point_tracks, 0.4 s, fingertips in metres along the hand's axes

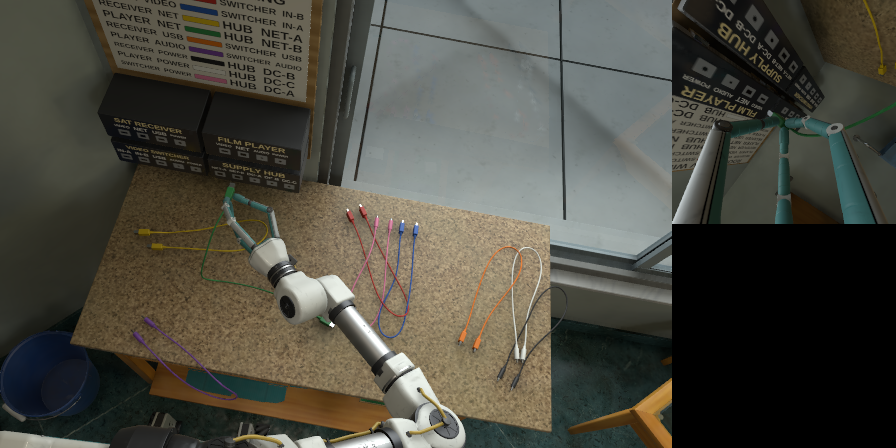R -235 -49 1268, -57 -71 42, -82 53 -21, 8, tips 0 -15 200, 7 5 200, -7 5 199. Base. Camera 1419, 8 -44 -89
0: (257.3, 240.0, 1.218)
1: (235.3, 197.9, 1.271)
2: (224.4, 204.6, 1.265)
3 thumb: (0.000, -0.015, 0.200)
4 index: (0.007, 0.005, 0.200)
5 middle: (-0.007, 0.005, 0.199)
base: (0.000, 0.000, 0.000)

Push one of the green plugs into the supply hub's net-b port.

0: (250.7, 266.0, 1.297)
1: (229.6, 224.9, 1.346)
2: (222.1, 228.9, 1.341)
3 thumb: (0.000, -0.014, 0.199)
4 index: (-0.005, 0.003, 0.196)
5 middle: (0.004, 0.003, 0.195)
